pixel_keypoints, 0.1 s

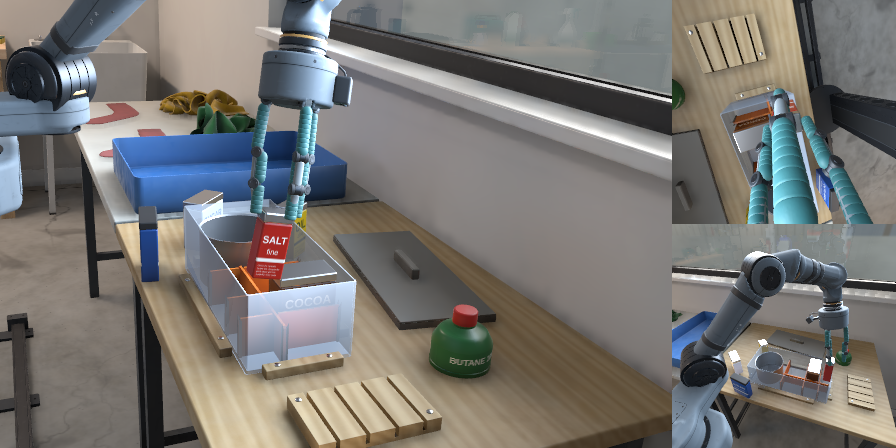R -72 -23 966, -13 99 7, -56 -2 -83, 51. Base. Camera 554, 5 -94 -34

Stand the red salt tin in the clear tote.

R457362507459495503430494511 B500500500
